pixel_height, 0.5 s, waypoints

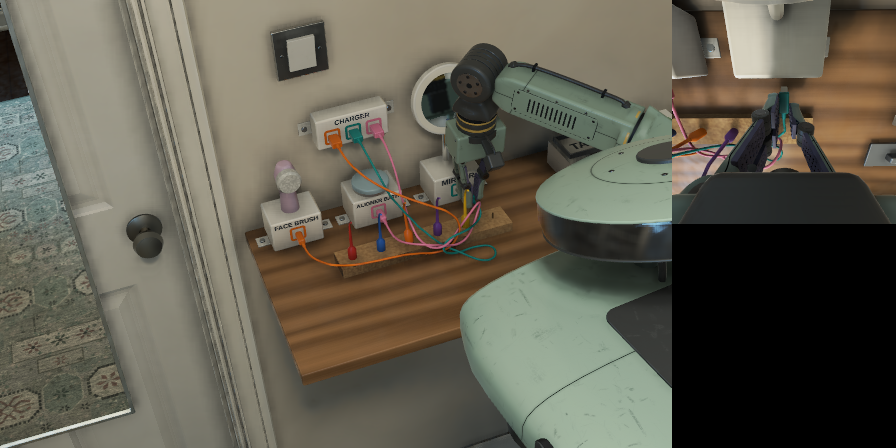R 143 959 1247, -3 99 12, 95 0 30, 12. Base. Camera 1012, -6 63 78, 100 9 0

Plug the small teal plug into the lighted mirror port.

R467192046501499501488 B500500500
